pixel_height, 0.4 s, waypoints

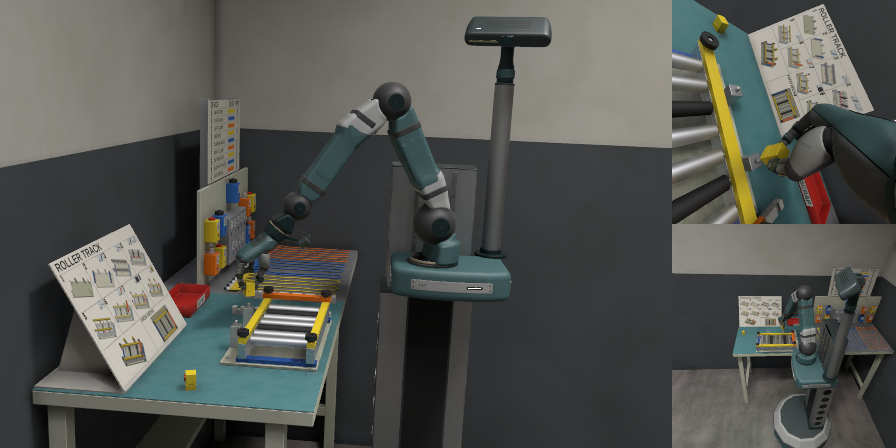R -203 502 1726, -11 98 19, -90 -1 -44, 9, tips 15 30 124, 16 63 126, 7 45 63. Base. Camera 628, 1 19 98, 100 -4 0

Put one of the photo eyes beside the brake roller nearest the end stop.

R248289110500500500491t501515496i501485495m500500500 B500500500
